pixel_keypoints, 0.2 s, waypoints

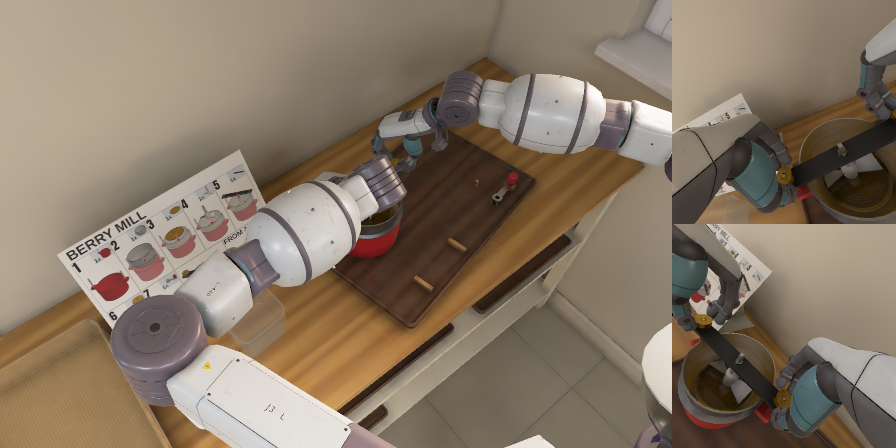R 141 -146 1270, 3 57 82, -88 -37 29, 31, tips 21 32 154, 34 83 154, 9 83 154. L 0 -16 1184, 4 56 83, 79 49 -36, 32, tips 22 -32 154, 34 -83 155, 9 -84 155. Base. Camera 1146, -2 -57 -82

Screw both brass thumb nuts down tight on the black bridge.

R562351501570408504548404498t499500500i500500500m500500500 L498436502508492505490484497t500500500i500500500m500500500 B500500500
